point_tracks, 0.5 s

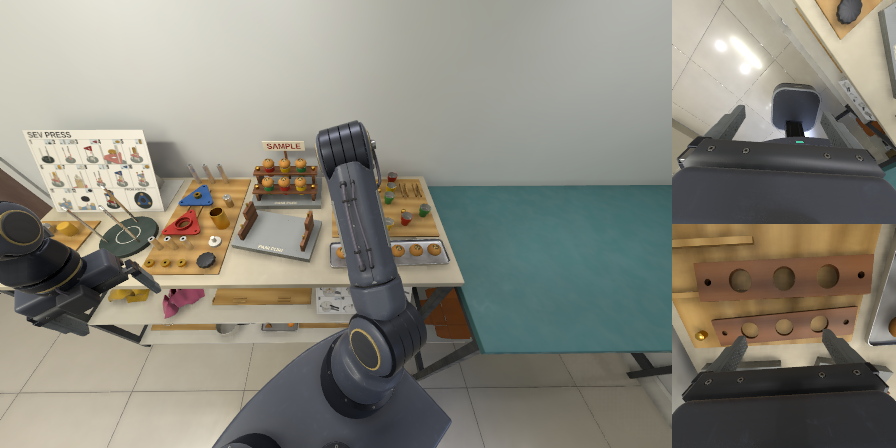R 27 -98 885, 0 65 76, 5 76 -65, 109. L -406 155 440, 0 64 77, 75 -50 42, 110. Base. Head -41 50. Camera 687, 0 -64 -77
0: (342.8, 171.0, 0.793)
1: (340.9, 185.7, 0.927)
2: (343.4, 209.3, 0.843)
10: (61.4, 275.5, 0.348)
11: (156.0, 284.3, 0.467)
12: (76.4, 329.6, 0.412)
base: (0.000, 0.000, 0.000)
head: (-0.716, 0.874)

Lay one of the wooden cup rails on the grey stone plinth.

0: (342.6, 175.7, 0.807)
1: (340.7, 189.4, 0.940)
2: (343.3, 213.1, 0.857)
10: (61.4, 275.6, 0.348)
11: (155.9, 284.3, 0.467)
12: (76.5, 329.6, 0.412)
